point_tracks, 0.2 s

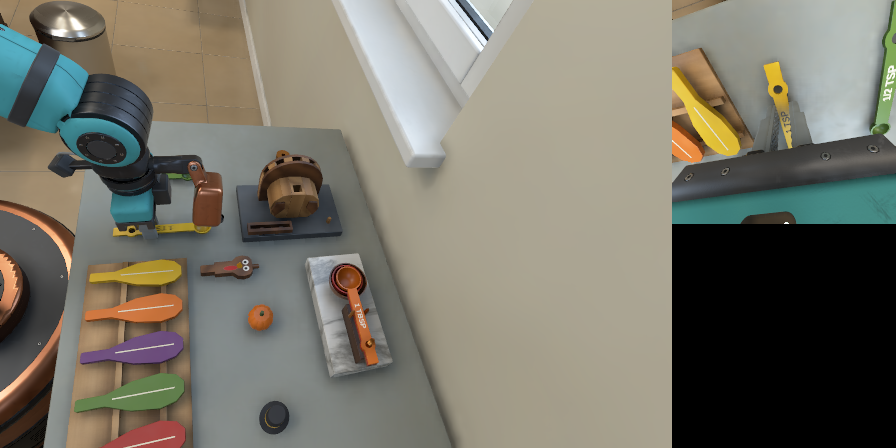R -309 4 614, -20 56 81, -22 -83 52, 15. Camera 1322, 27 -56 -78
0: (131.0, 178.5, 0.517)
1: (148.6, 234.4, 0.605)
2: (149.6, 217.0, 0.623)

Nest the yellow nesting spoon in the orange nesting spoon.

0: (127.7, 160.0, 0.488)
1: (145.7, 217.6, 0.579)
2: (146.3, 207.4, 0.590)
